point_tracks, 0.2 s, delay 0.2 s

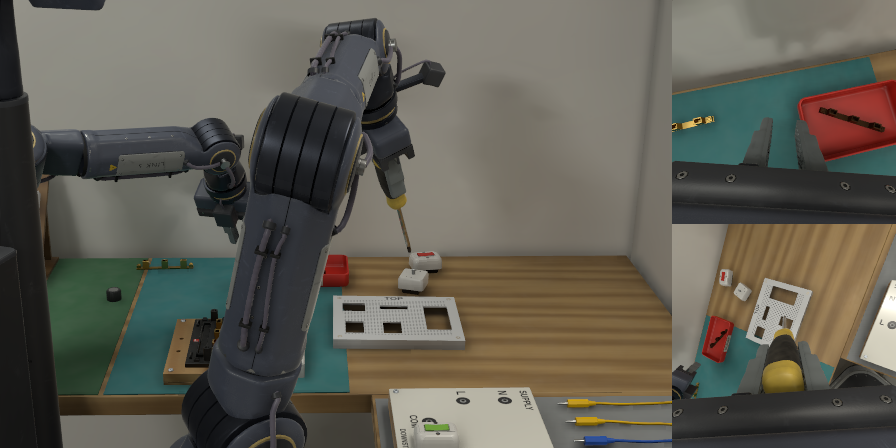R 73 -60 1397, 22 66 72, 41 61 -68, 29. L -159 21 1791, 13 64 76, 96 9 -25, 24. Base. Camera 726, 0 -94 -35
0: (371.9, 112.4, 1.310)
1: (381.4, 167.7, 1.413)
2: (397.6, 188.9, 1.380)
10: (227.4, 189.1, 1.699)
11: (254.3, 236.6, 1.785)
12: (230.3, 234.1, 1.796)
base: (0.000, 0.000, 0.000)

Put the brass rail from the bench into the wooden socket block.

0: (371.7, 112.3, 1.310)
1: (386.0, 173.6, 1.403)
2: (392.6, 182.3, 1.390)
10: (175.3, 188.9, 1.700)
11: (197.8, 235.2, 1.791)
12: (172.6, 234.6, 1.794)
